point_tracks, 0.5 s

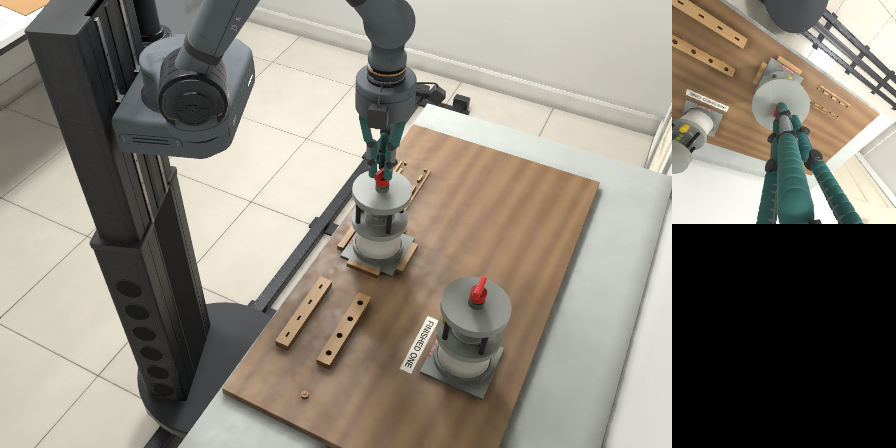R 83 -101 1261, 1 70 71, -72 -49 49, 17. Base. Camera 1070, 0 -70 -72
0: (383.2, 115.0, 1.176)
1: (387.9, 172.6, 1.252)
2: (373.0, 163.6, 1.270)
base: (0.000, 0.000, 0.000)

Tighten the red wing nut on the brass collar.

0: (384.3, 114.4, 1.177)
1: (383.3, 172.5, 1.252)
2: (380.1, 162.9, 1.272)
